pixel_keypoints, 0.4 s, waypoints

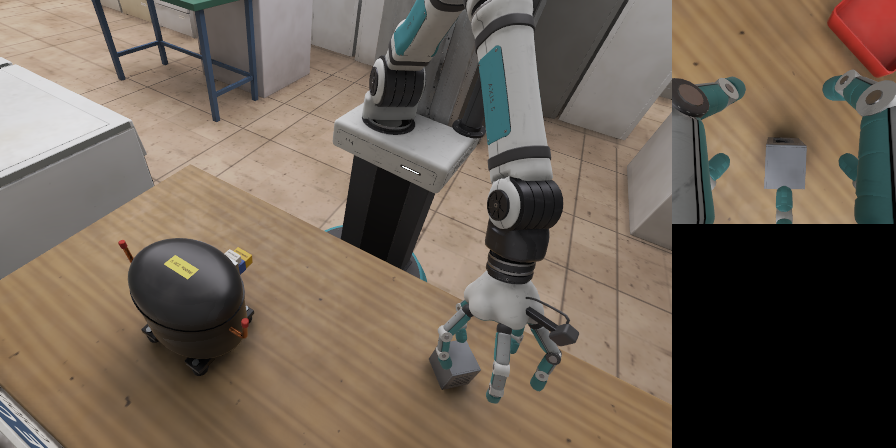R 236 211 545, -3 94 33, -81 -22 54, 115, tips 0 -65 147, 62 -20 147, 38 53 146, -39 54 147, -62 -20 147. Base. Camera 635, 9 -70 -71

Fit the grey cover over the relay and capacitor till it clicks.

R684666437683782522615668524t500500500i500500500m500500500r500500500l500500500 B500500500
